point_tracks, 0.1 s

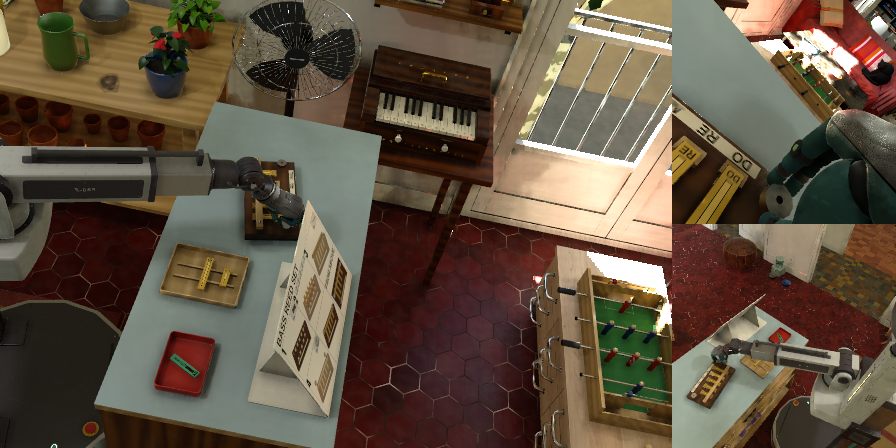R -135 -6 1995, -14 64 75, 98 0 18, 21, tips 15 29 122, 24 64 123, 6 66 123, -8 30 74, -17 30 64. Base. Camera 1584, 14 -64 -75
0: (289.5, 191.0, 1.904)
1: (277.9, 220.8, 1.991)
2: (292.8, 220.8, 1.998)
3: (0.015, 0.029, 0.122)
4: (0.024, 0.064, 0.123)
5: (0.006, 0.066, 0.123)
6: (-0.008, 0.030, 0.074)
7: (-0.017, 0.030, 0.064)
base: (0.000, 0.000, 0.000)

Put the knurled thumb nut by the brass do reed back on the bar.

0: (288.3, 185.3, 1.886)
1: (279.5, 216.4, 1.972)
2: (288.7, 214.7, 1.981)
3: (0.016, 0.041, 0.118)
4: (0.023, 0.058, 0.121)
5: (0.006, 0.059, 0.121)
6: (-0.008, 0.029, 0.070)
7: (-0.016, 0.029, 0.060)
